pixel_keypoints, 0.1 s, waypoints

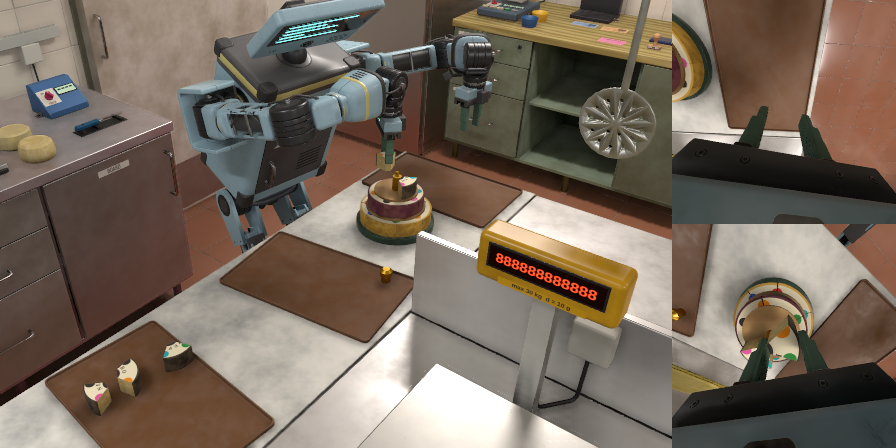R 139 -187 1766, 0 84 54, -14 -53 83, 40. L 396 -295 1916, 1 84 54, 75 -36 55, 44. Base. Camera 1003, -1 -84 -54

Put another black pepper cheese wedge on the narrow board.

R557333509558401511553388507 L636292500639345500625354499 B500500500
